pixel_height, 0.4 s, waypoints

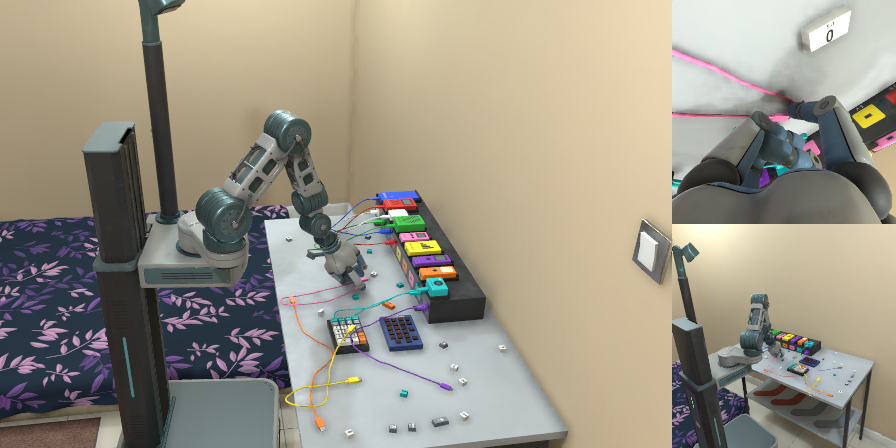R 87 1097 1736, 50 85 18, 80 -53 28, 0, tips 0 21 128, 19 0 157, 0 -19 95, -19 0 157. Base. Camera 1115, 1 46 89, 100 -2 0

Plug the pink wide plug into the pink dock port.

R357278018500510500500t500506494i501500501m500495504r499500500 B500500500
